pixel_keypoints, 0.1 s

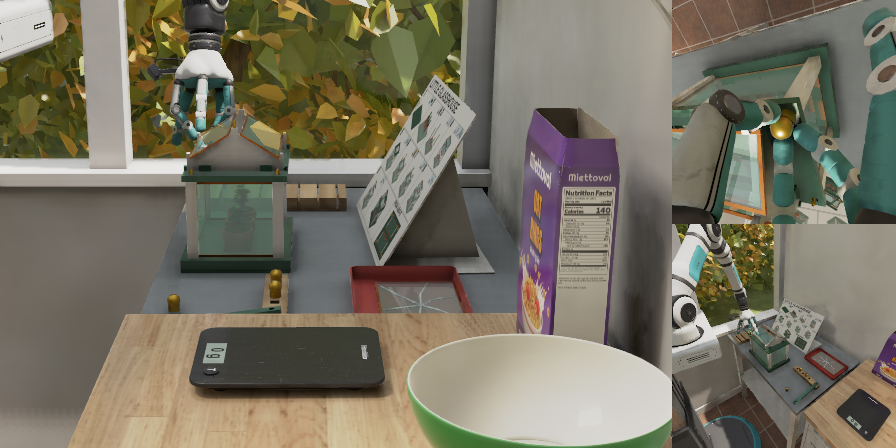R -238 -162 2019, 0 100 -6, 93 2 36, 19, tips 0 -18 146, 90 -29 145, 10 14 145, -11 14 146, -89 -29 145. Base. Camera 594, 1 -96 -28

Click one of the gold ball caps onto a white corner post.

R368264500354362499381363501t500495500i514495491m503505501r497505500l487496492 B500500500
